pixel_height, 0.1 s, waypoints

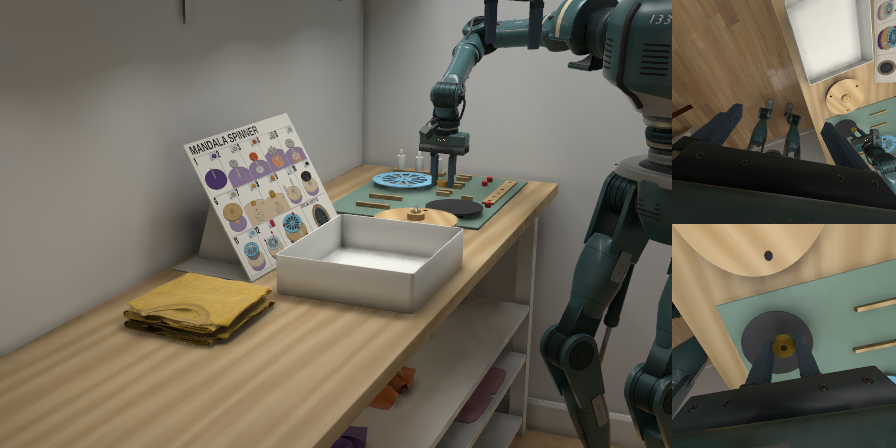R 258 574 2355, -1 100 2, -91 -2 40, 29. L 327 190 1892, 0 100 0, -52 0 86, 110. Base. Camera 668, 0 28 96, 100 0 0

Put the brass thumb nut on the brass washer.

R422186106499473499471 L511039477 B500500500
